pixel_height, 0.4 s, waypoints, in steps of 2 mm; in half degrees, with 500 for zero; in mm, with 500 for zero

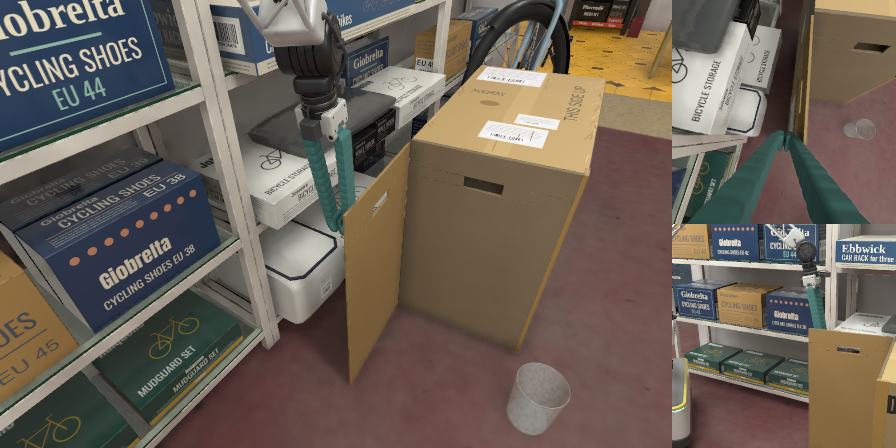R -12 564 732, 9 98 17, 86 1 -51, 0. Camera 1164, -3 62 79, 100 4 0

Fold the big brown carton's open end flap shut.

R382232300501500498501
